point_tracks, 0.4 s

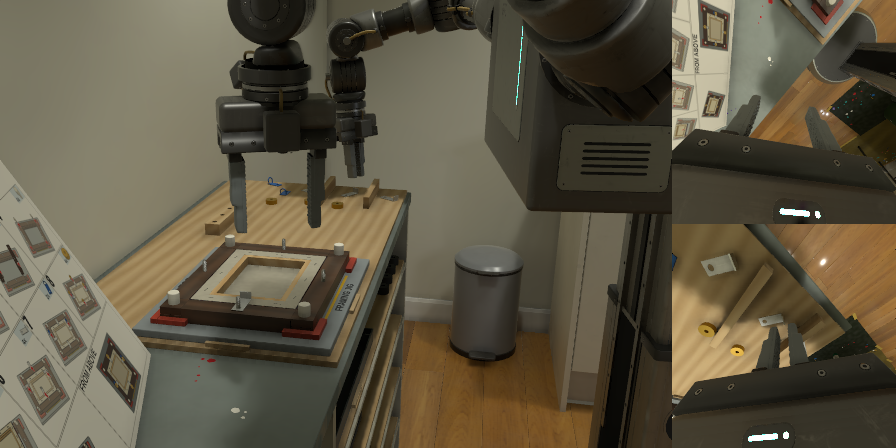R 43 -114 1637, 9 97 22, 72 -22 66, 13. L -59 -7 759, -1 95 32, 97 -7 22, 64. Base. Camera 472, 1 -95 -32
0: (350.0, 115.6, 1.611)
1: (349.5, 171.9, 1.626)
2: (360.0, 169.4, 1.648)
10: (274.4, 97.4, 0.721)
11: (317.3, 213.1, 0.769)
12: (235.4, 218.7, 0.750)
base: (0.000, 0.000, 0.000)

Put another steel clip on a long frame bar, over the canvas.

0: (349.9, 121.5, 1.614)
1: (349.3, 177.7, 1.630)
2: (359.8, 175.1, 1.651)
10: (274.6, 97.3, 0.721)
11: (317.5, 213.0, 0.769)
12: (235.6, 218.6, 0.750)
